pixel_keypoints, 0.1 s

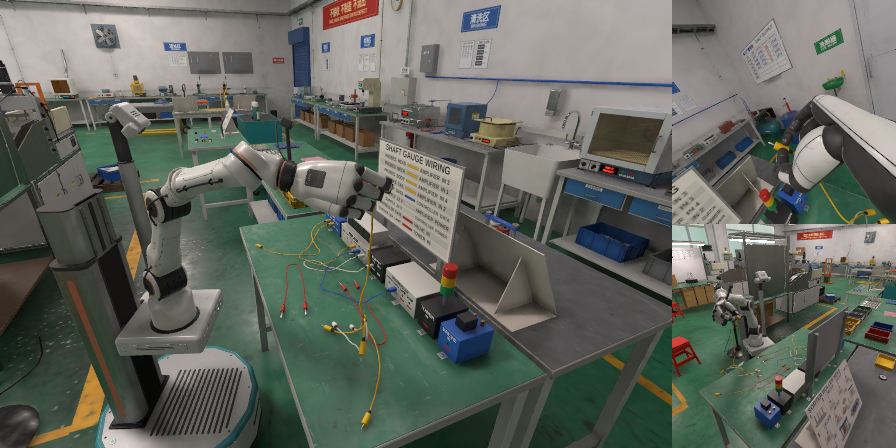R 101 -72 736, 78 19 59, 58 13 -80, 0, tips 25 52 154, 27 79 156, 9 64 89, -15 61 80, -31 60 73. Base. Camera 1554, 0 -91 -42

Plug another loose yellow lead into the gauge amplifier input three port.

R496395496539415485546415484t501510495i501490495m500500500r500500499l501499501 B500500500
